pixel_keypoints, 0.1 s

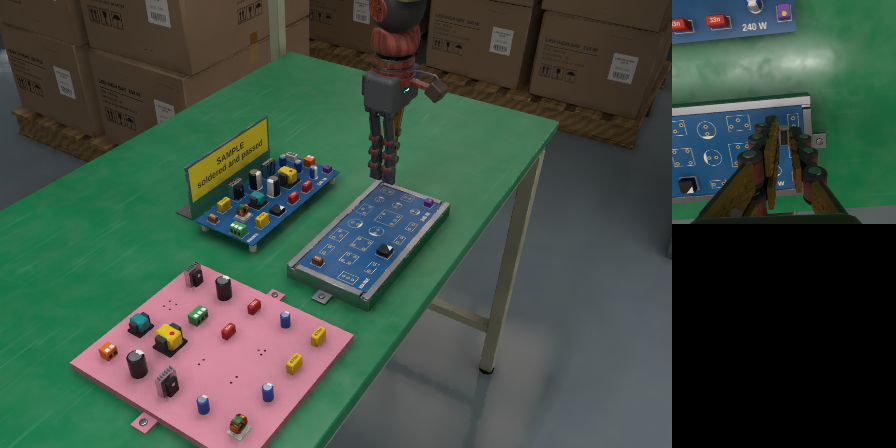R 86 -95 1103, -1 81 59, 57 -48 67, 10. Camera 659, 1 -80 -60

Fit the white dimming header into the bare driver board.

R556328517548427518556417515
